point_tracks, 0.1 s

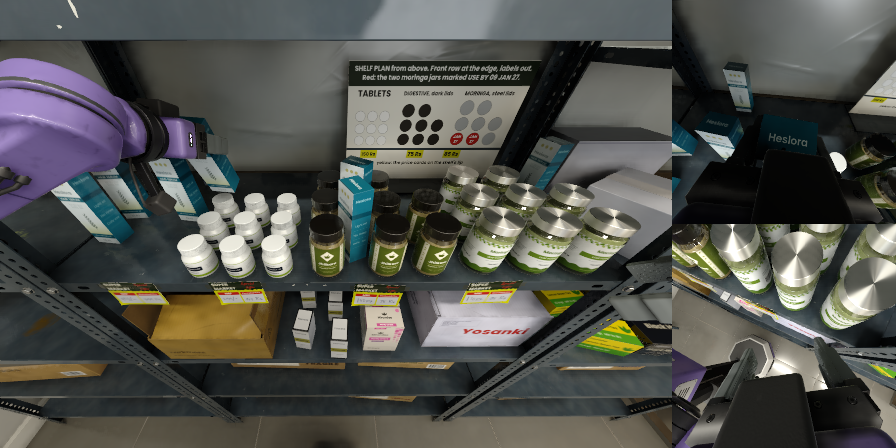R 394 84 292, -31 37 88, 82 -37 44, 82. L -237 -143 405, 5 -25 97, 100 8 -3, 53. Base. Head 0 40. Camera 1552, 0 -77 -64
0: (852.0, 270.5, 0.187)
1: (628.1, 308.9, 0.269)
2: (645.3, 269.4, 0.314)
10: (146.6, 135.0, 0.289)
11: (223.7, 145.5, 0.404)
12: (183.9, 142.4, 0.406)
base: (0.000, 0.000, 0.000)
head: (0.000, 0.698)

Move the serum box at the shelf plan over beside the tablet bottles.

0: (851.7, 270.4, 0.187)
1: (628.1, 308.7, 0.269)
2: (645.4, 269.4, 0.315)
10: (96.5, 136.5, 0.261)
11: (194.1, 152.8, 0.378)
12: (154.7, 149.4, 0.380)
